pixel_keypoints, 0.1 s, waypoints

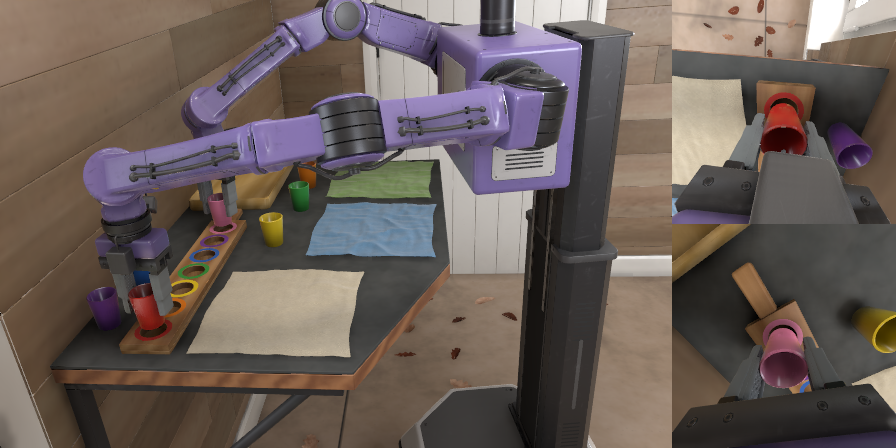R -246 -34 1241, 7 92 39, 90 11 -42, 48. L -293 124 913, 8 90 42, -97 -3 24, 48. Base. Camera 540, -8 -90 -42

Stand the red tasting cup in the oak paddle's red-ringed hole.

R376396500373476499396479501 L295517501296617501331621502 B500500500
